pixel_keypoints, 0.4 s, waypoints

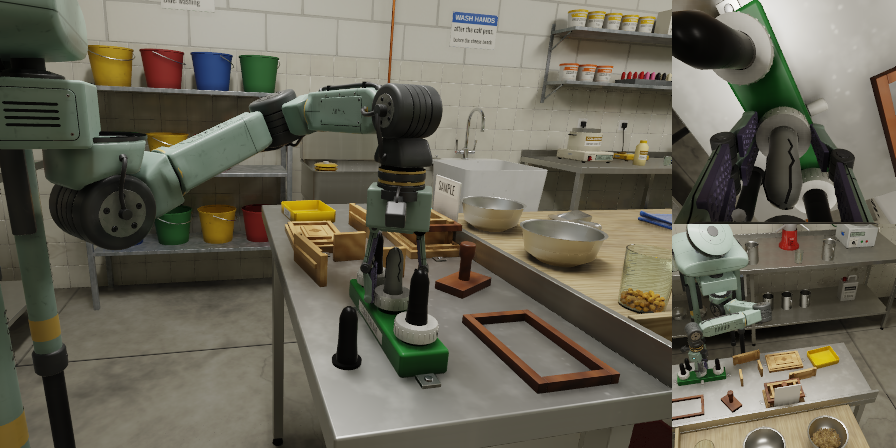R 82 92 629, -3 96 26, 98 8 -19, 52. Base. Camera 1193, 4 -97 -26

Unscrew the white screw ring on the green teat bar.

R561473499526594483583595513 B500500500
